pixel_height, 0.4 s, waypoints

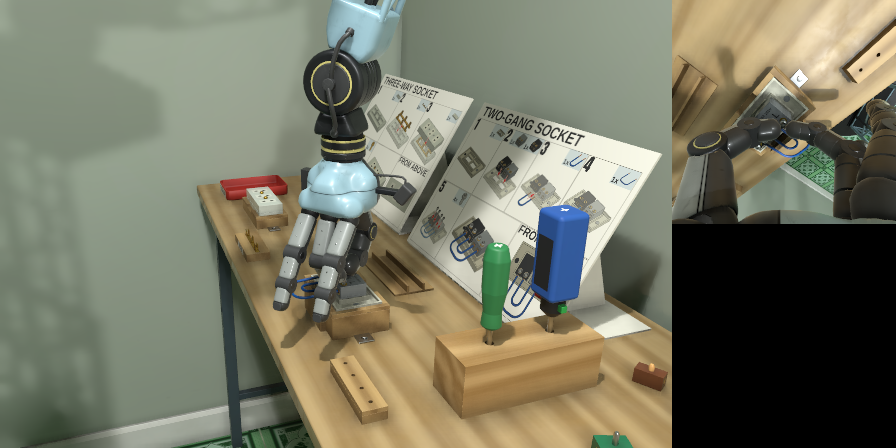R 10 381 806, 0 100 0, -51 1 -86, 5, tips 0 -16 158, 30 109 168, 0 12 160, -30 110 168. Camera 459, 0 35 94, 100 0 0

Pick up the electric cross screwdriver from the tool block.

R342246122500500500504t500498500i500514491m500503500r500514490
